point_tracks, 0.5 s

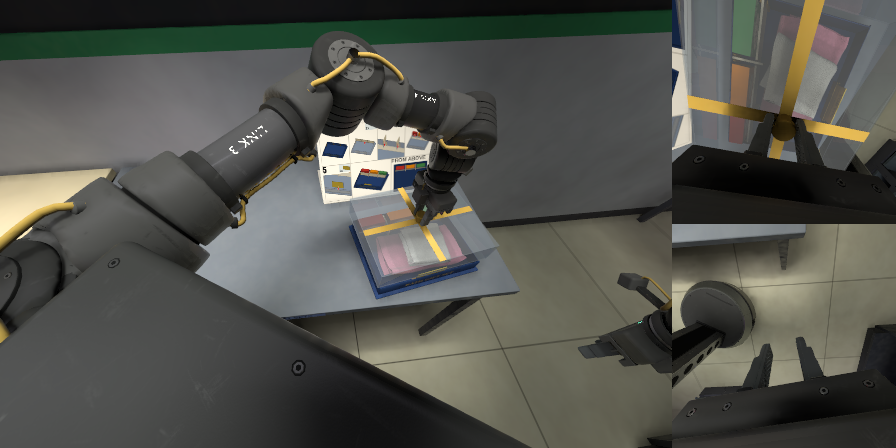R 510 243 463, 0 58 81, 96 -22 16, 34. L 233 -21 646, 0 58 81, 26 79 -56, 29. Base. Head 25 54. Camera 683, 0 -58 -81
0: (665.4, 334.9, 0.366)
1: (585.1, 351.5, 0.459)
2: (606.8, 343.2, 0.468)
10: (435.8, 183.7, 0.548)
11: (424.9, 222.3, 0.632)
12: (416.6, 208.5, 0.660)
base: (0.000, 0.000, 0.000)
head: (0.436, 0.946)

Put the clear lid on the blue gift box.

0: (665.0, 334.7, 0.366)
1: (584.8, 351.4, 0.459)
2: (606.4, 343.0, 0.467)
10: (440.0, 183.2, 0.547)
11: (426.1, 217.7, 0.639)
12: (422.6, 211.9, 0.651)
